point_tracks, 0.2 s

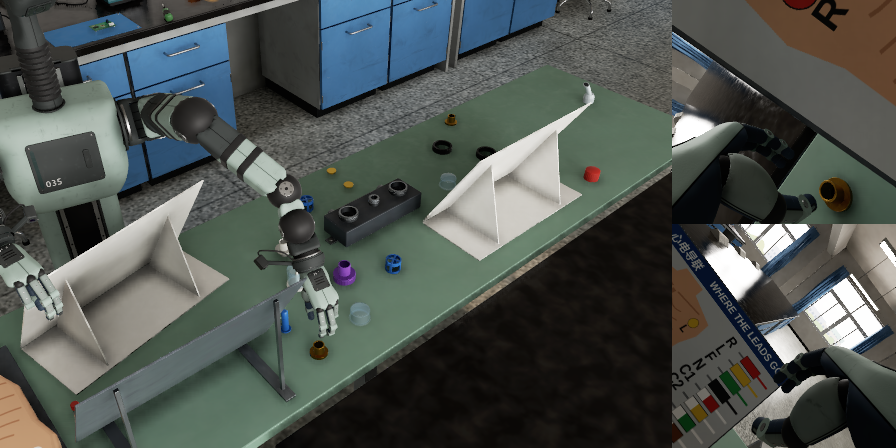R -464 134 1093, 26 88 40, 70 11 -71, 38, tips 13 14 104, 20 65 105, 5 64 105, -9 34 56. L -36 198 1361, 0 79 61, -53 -52 68, 40, tips 13 -13 104, 20 -65 105, 5 -66 105, -9 -34 56. Base. Camera 1097, 0 -78 -62
0: (11.6, 241.7, 1.045)
1: (38.5, 303.1, 1.114)
2: (52.9, 310.3, 1.073)
3: (0.013, 0.014, 0.104)
4: (0.020, 0.065, 0.105)
5: (0.005, 0.064, 0.105)
6: (-0.009, 0.034, 0.056)
10: (315.9, 277.5, 1.288)
11: (309.3, 313.3, 1.381)
12: (324.5, 331.7, 1.341)
13: (0.013, -0.013, 0.104)
14: (0.020, -0.065, 0.105)
15: (0.005, -0.066, 0.105)
16: (-0.009, -0.034, 0.056)
base: (0.000, 0.000, 0.000)

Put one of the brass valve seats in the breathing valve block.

0: (11.7, 241.2, 1.045)
1: (38.5, 302.6, 1.114)
2: (53.0, 309.8, 1.073)
10: (315.7, 281.5, 1.293)
11: (309.2, 316.6, 1.386)
12: (324.2, 335.1, 1.346)
